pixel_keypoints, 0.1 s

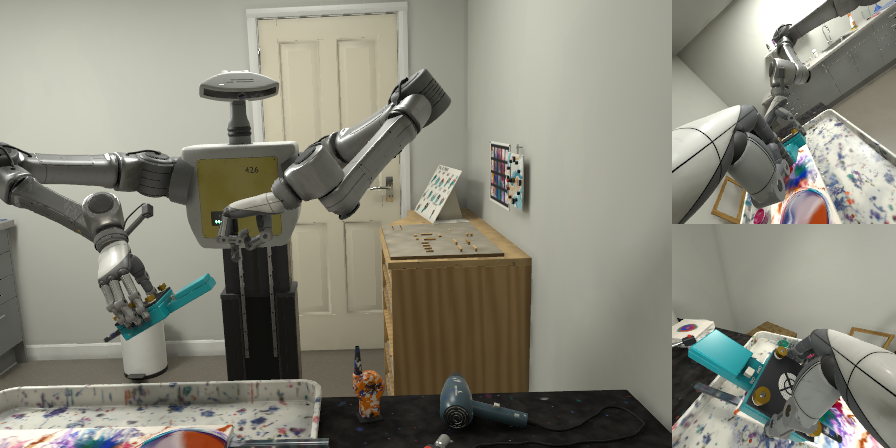R -361 161 1109, 54 83 15, -2 18 -98, 86, tips 10 1 134, 25 104 137, 7 102 136, -10 103 132. L -194 62 1114, -26 95 19, 96 26 4, 0, tips 23 -48 86, 19 -52 135, 7 -47 80, -11 -43 71. Base. Camera 1437, -4 -98 -18

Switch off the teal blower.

R278545500322610494306633507t499557490i499478502m499480498r500490501 L381450499378541498368538499t500500500i500500500m500500500r500500501 B500500500
